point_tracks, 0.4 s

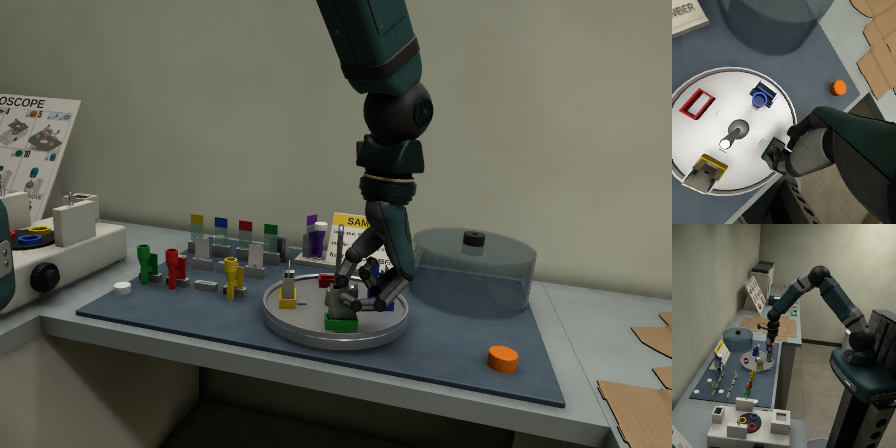R 11 92 607, -68 71 19, 73 67 12, 0, tips 17 45 118, 20 42 64, 4 45 117. Base. Camera 313, 7 -96 -26
0: (412.1, 229.0, 0.584)
1: (338.3, 291.0, 0.606)
2: (349.8, 301.4, 0.608)
3: (0.017, 0.045, 0.118)
4: (0.020, 0.042, 0.064)
5: (0.004, 0.045, 0.117)
base: (0.000, 0.000, 0.000)

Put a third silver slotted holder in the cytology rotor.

0: (411.8, 223.8, 0.582)
1: (337.6, 286.0, 0.604)
2: (349.2, 296.5, 0.606)
3: (0.003, 0.049, 0.115)
4: (0.021, 0.042, 0.064)
5: (0.005, 0.043, 0.117)
